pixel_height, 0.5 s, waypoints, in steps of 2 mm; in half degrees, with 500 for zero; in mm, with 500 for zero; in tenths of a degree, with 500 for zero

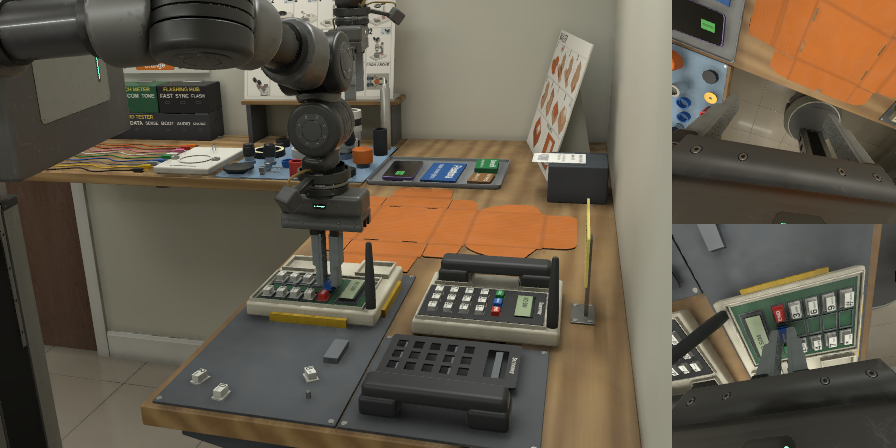R -27 390 957, 0 100 0, -95 0 30, 9. L 26 211 1455, 0 100 0, -15 0 -99, 110. Base. Camera 1240, -1 31 95, 100 5 0

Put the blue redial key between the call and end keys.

R327277423500500500497 L354088515 B500500500
